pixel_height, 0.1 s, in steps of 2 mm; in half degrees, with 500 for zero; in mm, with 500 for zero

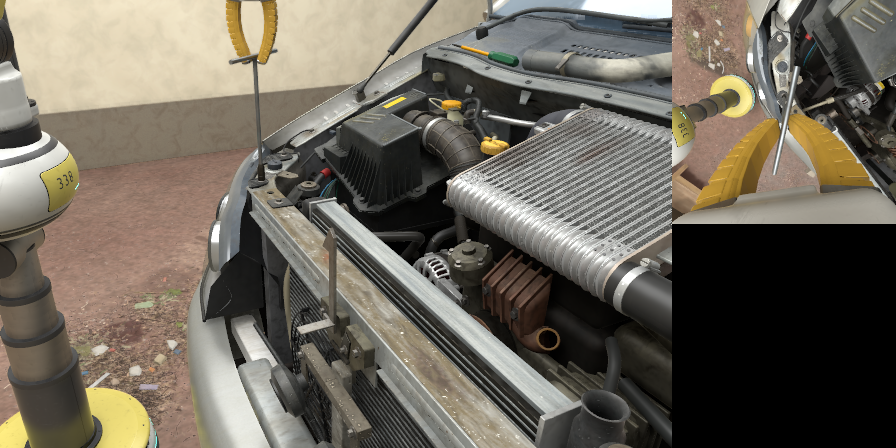R -163 195 1170, 0 100 0, 100 0 -7, 13. Camera 1480, 0 43 90, 100 0 0

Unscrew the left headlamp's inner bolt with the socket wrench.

R254060643500442500499
